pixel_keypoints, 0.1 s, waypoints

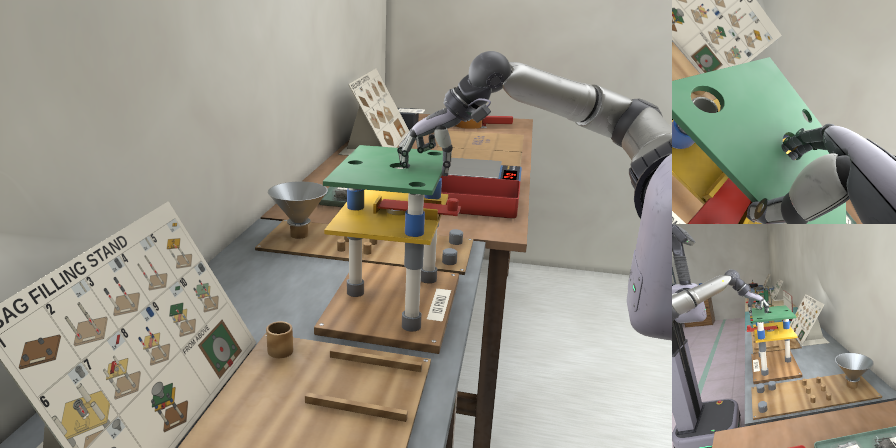R 165 -102 1144, 0 92 38, -96 -11 27, 55, tips 12 5 105, 20 73 105, 5 73 105, -8 36 47. Base. Camera 617, -1 -93 -37

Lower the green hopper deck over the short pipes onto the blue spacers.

R591325504605423504572420501t502536492i499481498m500483496r500500500 B500500500
